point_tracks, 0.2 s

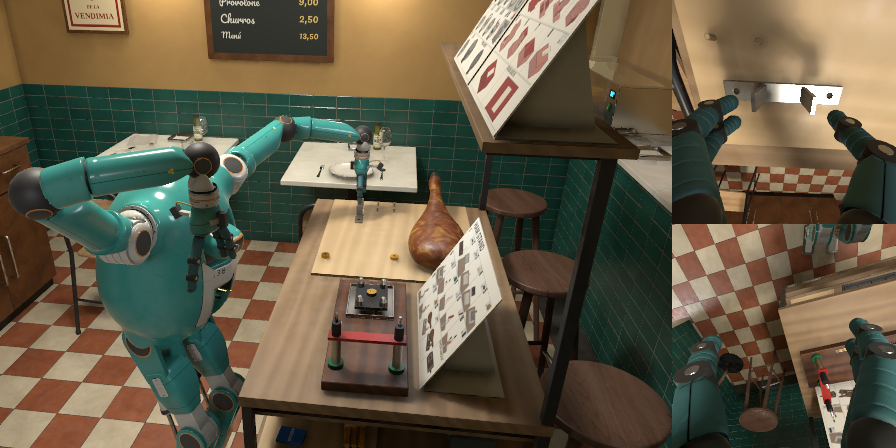R -263 91 1153, -1 91 42, 31 -39 86, 126, tips 0 -75 146, 12 74 147, -12 74 147. L 95 -116 2129, -1 91 42, -10 41 -91, 91, tips 0 55 145, 12 -54 147, -12 -54 146. Base. Camera 1767, 1 -91 -42
0: (205.1, 214.1, 1.103)
1: (191.3, 283.3, 1.090)
2: (226.8, 251.0, 1.216)
3: (0.000, -0.075, 0.146)
4: (0.012, 0.074, 0.147)
5: (-0.012, 0.074, 0.147)
10: (360.6, 163.7, 2.079)
11: (358.7, 198.6, 2.079)
12: (360.4, 188.1, 2.179)
13: (0.000, 0.055, 0.145)
14: (0.012, -0.054, 0.147)
15: (-0.012, -0.054, 0.146)
base: (0.000, 0.000, 0.000)

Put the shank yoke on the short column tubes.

0: (205.1, 214.1, 1.103)
1: (191.2, 283.2, 1.090)
2: (226.8, 251.0, 1.216)
10: (360.4, 170.0, 2.090)
11: (358.5, 204.7, 2.089)
12: (360.2, 194.0, 2.190)
